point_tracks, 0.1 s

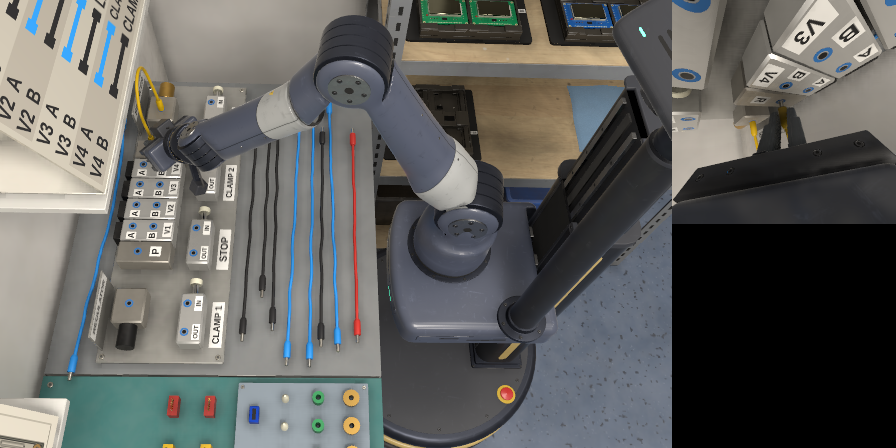R -355 -160 1210, -61 -13 79, -65 66 -39, 12. Base. Camera 1073, 4 -48 -88
0: (178.5, 142.8, 1.116)
1: (159.6, 136.3, 1.217)
2: (147.3, 146.1, 1.204)
base: (0.000, 0.000, 0.000)

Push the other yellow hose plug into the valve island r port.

0: (178.6, 143.9, 1.120)
1: (157.7, 139.6, 1.219)
2: (149.9, 145.9, 1.211)
